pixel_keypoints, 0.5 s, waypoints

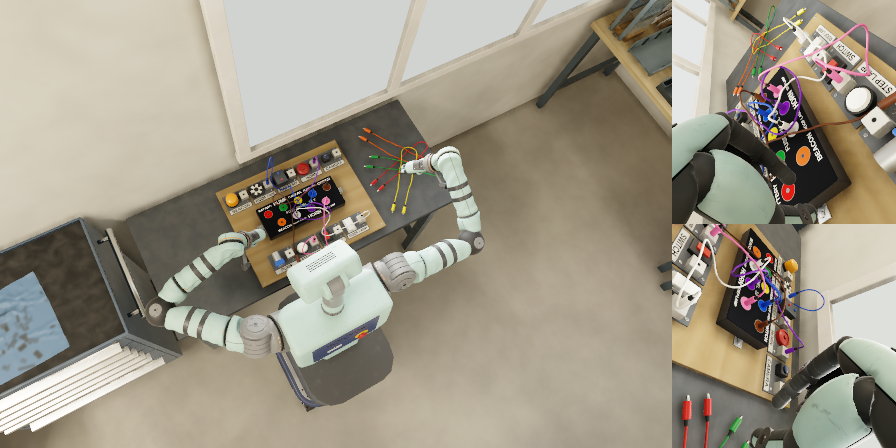R 265 -189 1825, -6 8 100, -100 -6 -6, 11, tips 13 23 104, 13 55 105, 5 36 62. L -275 60 1760, -17 22 96, -76 58 -27, 11, tips 13 -23 104, 13 -55 105, 6 -37 63. Base. Camera 2694, 7 -33 -94

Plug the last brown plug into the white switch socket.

R579412500574422500569421500t500500500i499501500m500500500 L454498536449517533458508534t501500500i500500500m500500500 B500500500
